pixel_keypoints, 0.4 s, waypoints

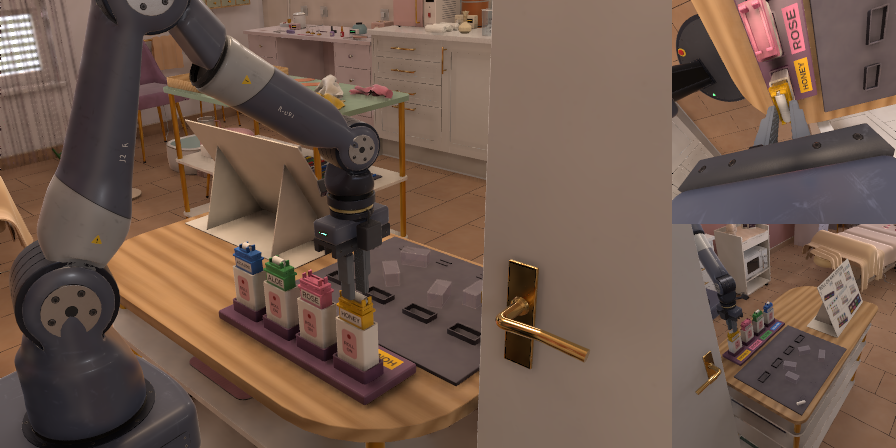R 29 95 1030, 5 92 38, 73 -30 62, 19. Base. Camera 647, -5 -92 -38

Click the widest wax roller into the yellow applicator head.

R514473496 B500500500
